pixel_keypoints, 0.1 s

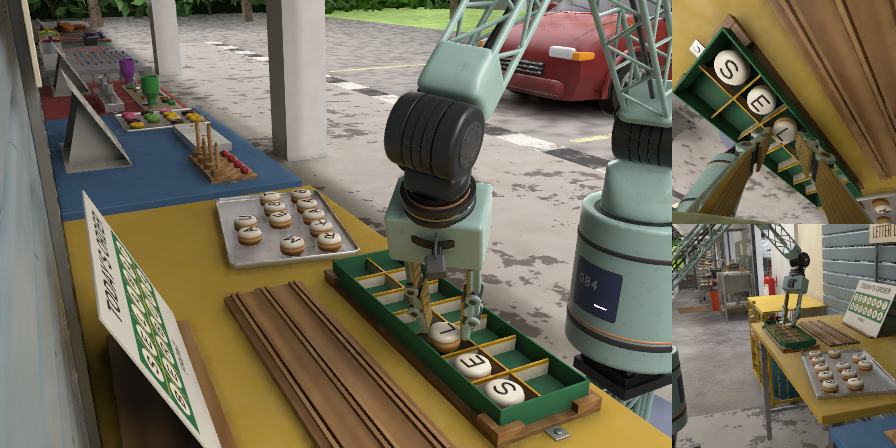R 161 139 931, 16 70 70, -94 -11 32, 47. Camera 532, -1 -93 -36

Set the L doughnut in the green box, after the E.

R604570505628654505586642503
